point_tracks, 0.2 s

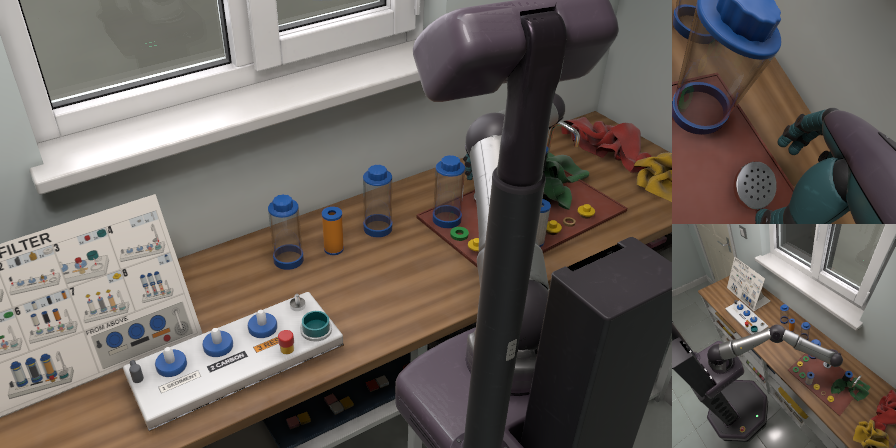R 364 -111 1747, 4 79 61, -85 -29 44, 67, tips 15 6 124, 24 88 125, 6 87 126, -10 41 66, -22 40 59. Base. Camera 1868, -4 -79 -61
0: (490.6, 133.6, 1.674)
1: (503.3, 181.6, 1.728)
2: (469.3, 172.2, 1.766)
3: (0.015, 0.006, 0.124)
4: (0.024, 0.088, 0.125)
5: (0.006, 0.087, 0.126)
6: (-0.010, 0.041, 0.066)
7: (-0.022, 0.040, 0.059)
base: (0.000, 0.000, 0.000)

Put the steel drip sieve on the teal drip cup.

0: (488.9, 143.2, 1.691)
1: (501.7, 190.4, 1.745)
2: (468.0, 180.9, 1.783)
3: (0.015, 0.005, 0.124)
4: (0.023, 0.088, 0.125)
5: (0.006, 0.088, 0.126)
